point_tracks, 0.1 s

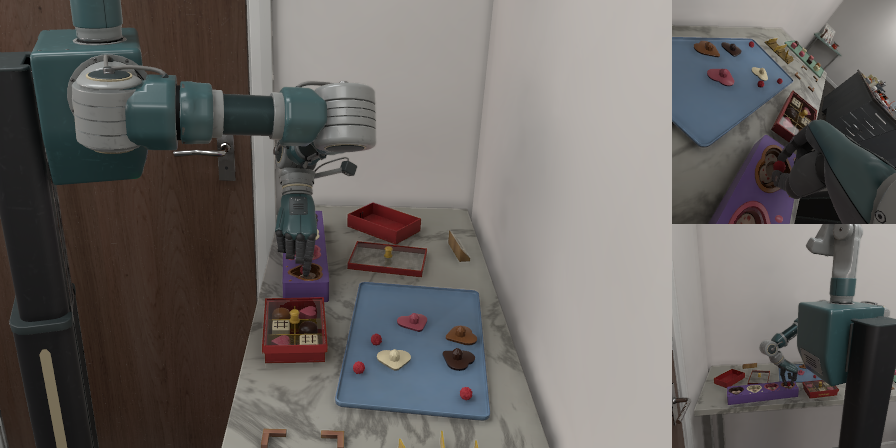R -58 81 1394, -1 91 41, 5 41 -91, 6, tips 15 30 124, 15 60 126, 6 44 67, -10 41 59, -22 40 54. Base. Camera 716, 1 -91 -42
0: (304.5, 207.8, 1.345)
1: (304.7, 261.9, 1.406)
2: (304.9, 268.2, 1.382)
3: (0.015, 0.030, 0.124)
4: (0.015, 0.060, 0.126)
5: (0.006, 0.044, 0.067)
6: (-0.010, 0.041, 0.059)
7: (-0.022, 0.040, 0.054)
base: (0.000, 0.000, 0.000)

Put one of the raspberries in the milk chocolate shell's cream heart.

0: (304.6, 208.4, 1.346)
1: (304.9, 262.5, 1.407)
2: (305.0, 268.6, 1.383)
3: (0.015, 0.029, 0.124)
4: (0.015, 0.061, 0.126)
5: (0.006, 0.044, 0.066)
7: (-0.021, 0.040, 0.054)
